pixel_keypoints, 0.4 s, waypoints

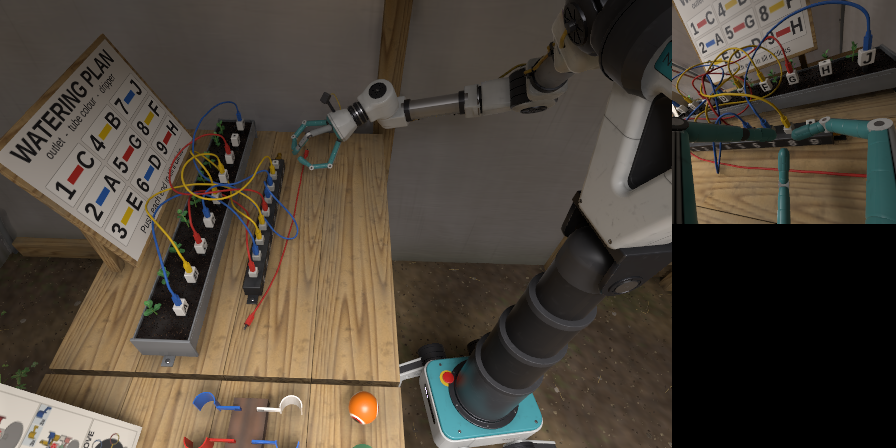R -129 -177 1071, -85 51 16, 17 -3 99, 23, tips 0 -18 168, 16 9 168, -15 9 168. Base. Camera 786, 1 -66 -76

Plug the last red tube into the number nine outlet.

R480330491460390530459382516t500500500i500500500m500500500 B500500500
